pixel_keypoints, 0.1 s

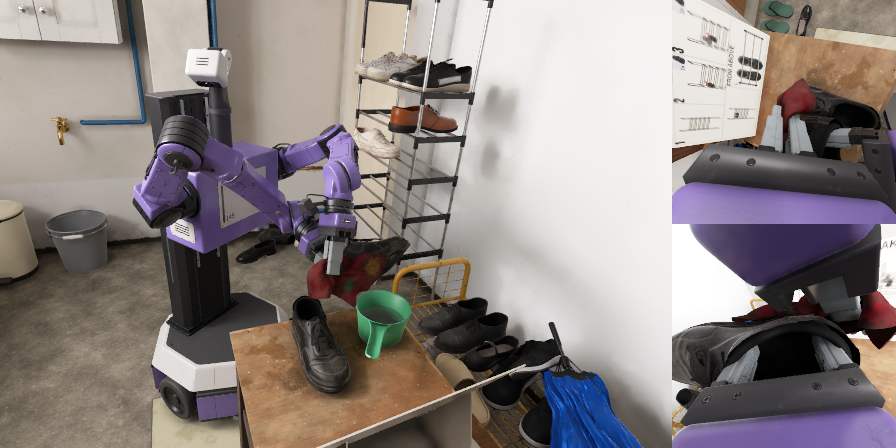R 28 98 985, 72 56 -41, -66 36 -66, 75. L -10 100 910, -11 99 -4, -44 -1 90, 11. Base. Camera 1277, 6 -90 -43

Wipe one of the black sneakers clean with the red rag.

R475517499524544507495575493 L517462522509539519513540526 B500500500
